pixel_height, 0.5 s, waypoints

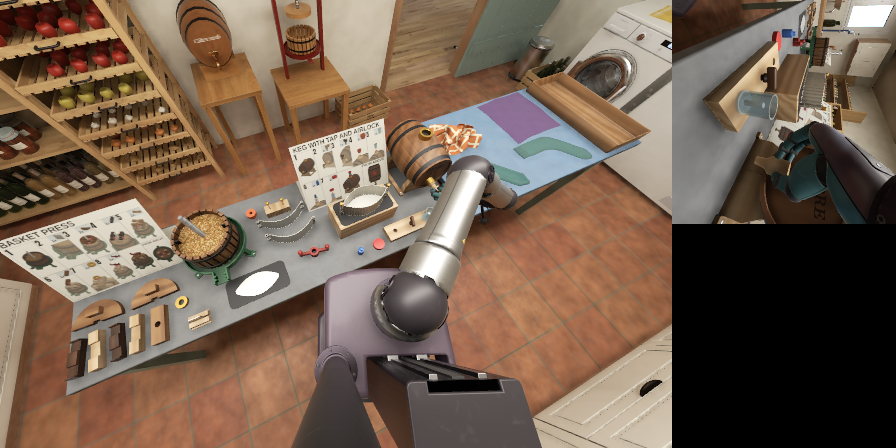R 440 801 555, -23 59 78, -96 -2 -26, 18, tips 16 30 124, 24 61 125, 5 65 125, -10 43 56, -22 42 51. Base. Camera 911, 0 90 45, 100 0 0

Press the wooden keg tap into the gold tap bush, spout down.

R439192117500500500518t499488500i500511501m500511501r500499502l500500500 B499500499
